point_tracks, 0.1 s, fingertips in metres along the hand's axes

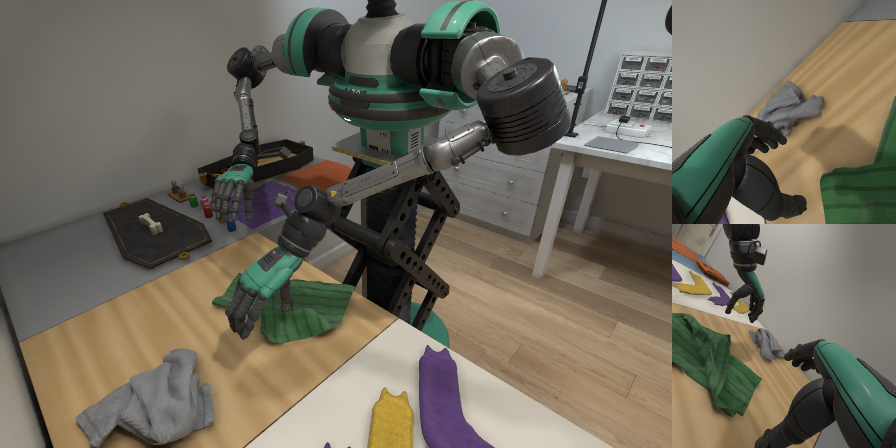R -231 -18 932, -2 100 1, -12 0 -99, 96, tips 15 -12 123, 21 106 124, 4 106 125, -13 107 122, -28 104 102. L -129 161 690, -2 89 46, 83 -24 51, 72, tips 15 -6 124, 21 -92 126, 4 -94 125, -12 -95 122, -27 -97 106. Base. Camera 1330, -5 -87 -50
0: (240.0, 166.0, 0.931)
1: (247.3, 216.1, 0.990)
2: (229.8, 215.3, 0.874)
3 thumb: (0.015, -0.012, 0.123)
4 index: (0.021, 0.106, 0.124)
5 middle: (0.004, 0.106, 0.125)
6 ring: (-0.013, 0.107, 0.122)
7 little: (-0.028, 0.104, 0.102)
10: (258.1, 256.3, 0.635)
11: (285.8, 304.1, 0.714)
12: (238.3, 322.7, 0.667)
13 thumb: (0.015, -0.006, 0.124)
14 index: (0.021, -0.092, 0.126)
15 middle: (0.004, -0.094, 0.125)
16 ring: (-0.012, -0.095, 0.122)
17 little: (-0.027, -0.097, 0.106)
base: (0.000, 0.000, 0.000)

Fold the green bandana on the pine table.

4 index: (0.021, 0.106, 0.125)
7 little: (-0.028, 0.105, 0.102)
10: (256.9, 255.9, 0.640)
11: (279.8, 304.6, 0.716)
12: (242.8, 320.9, 0.675)
13 thumb: (0.015, -0.018, 0.124)
14 index: (0.021, -0.086, 0.125)
15 middle: (0.004, -0.082, 0.125)
16 ring: (-0.012, -0.084, 0.122)
17 little: (-0.027, -0.091, 0.109)
